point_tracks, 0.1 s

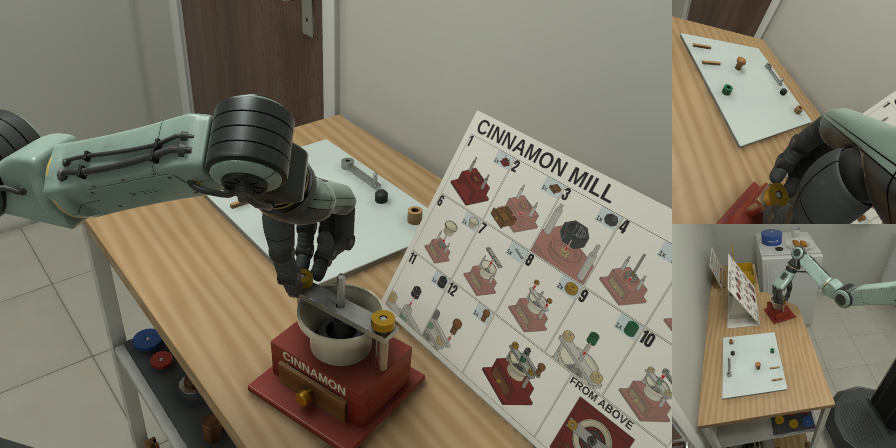R -38 56 861, 0 83 55, 43 -50 75, 21, tips 19 33 149, 31 75 150, 8 72 151, -13 49 80. Base. Camera 668, 0 -83 -55
0: (299.5, 182.8, 0.794)
1: (294.4, 280.2, 0.845)
2: (310.4, 261.2, 0.876)
3: (0.019, 0.033, 0.149)
4: (0.031, 0.075, 0.150)
5: (0.008, 0.072, 0.151)
6: (-0.013, 0.049, 0.080)
base: (0.000, 0.000, 0.000)

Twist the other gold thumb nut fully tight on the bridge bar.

0: (299.0, 182.9, 0.794)
1: (296.5, 275.4, 0.853)
2: (307.6, 266.0, 0.868)
3: (0.022, 0.060, 0.141)
4: (0.029, 0.061, 0.146)
5: (0.007, 0.063, 0.145)
6: (-0.013, 0.049, 0.076)
